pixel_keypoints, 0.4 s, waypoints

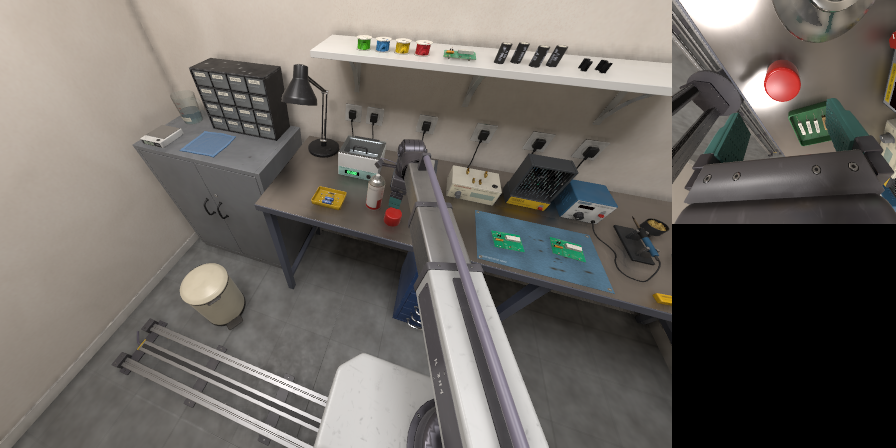R 229 -102 860, 0 65 76, 48 -67 57, 94. Base. Camera 724, 0 -65 -76

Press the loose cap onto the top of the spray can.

R566433546553485544565457540
